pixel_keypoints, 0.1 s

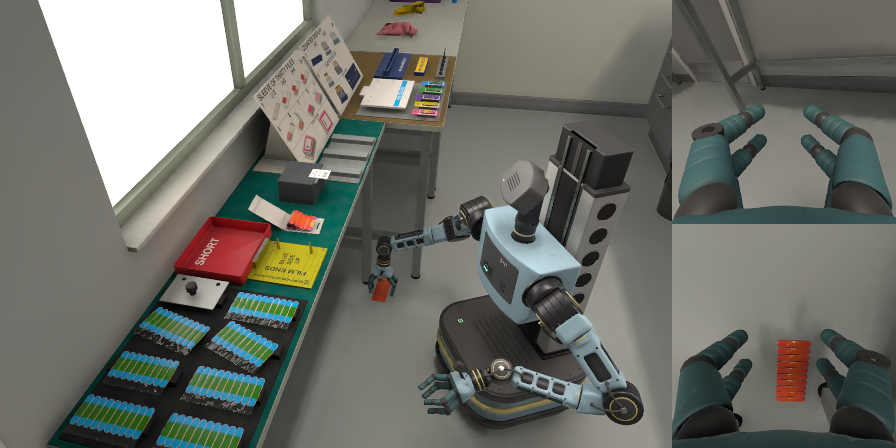R 200 285 2244, 0 88 48, -97 -12 22, 75, tips 19 -46 131, 19 46 131, -19 46 131, -19 -46 131. L 262 499 1478, -93 36 7, -11 -45 89, 40, tips 19 28 131, 19 -28 131, -19 -28 131, -19 28 131. Base. Camera 1675, -3 -80 -60

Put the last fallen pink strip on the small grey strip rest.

R543569513554607510530600512t500500500i500500500m500500500r500500500 L629736500t500501500i500500500m500500500r500500500 B500500500
